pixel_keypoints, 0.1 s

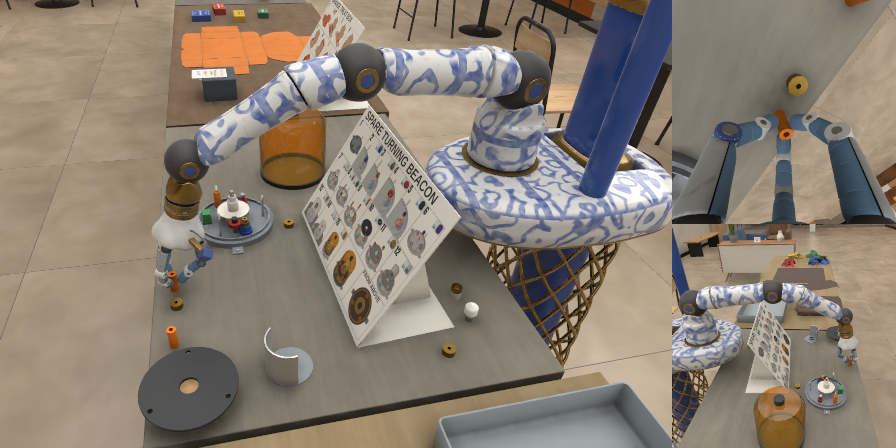R -314 100 987, -26 82 51, -94 -8 -34, 16, tips 0 -16 147, 14 8 146, -13 7 147. Base. Camera 722, 4 -80 -60

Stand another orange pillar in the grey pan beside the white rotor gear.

R344500500343575497332575502t500505500i496498500m505498500 B500500500
